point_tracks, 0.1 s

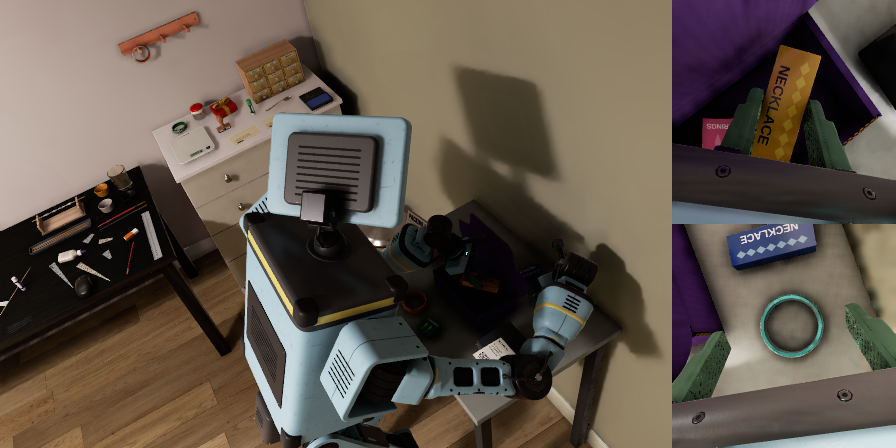R 589 169 1525, 3 28 96, 93 -35 7, 100. L 409 157 1562, 64 65 40, -37 72 -58, 36. Base. Camera 1392, -22 -68 -70
0: (563.3, 276.0, 1.410)
1: (527.9, 292.0, 1.521)
2: (567.2, 276.3, 1.529)
10: (455.5, 251.5, 1.514)
11: (476.8, 286.0, 1.546)
12: (481.1, 270.6, 1.579)
base: (0.000, 0.000, 0.000)

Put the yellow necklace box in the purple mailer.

0: (562.0, 279.5, 1.426)
1: (527.5, 294.9, 1.537)
2: (565.4, 279.7, 1.545)
10: (456.4, 259.2, 1.530)
11: (477.6, 292.5, 1.563)
12: (481.5, 278.4, 1.593)
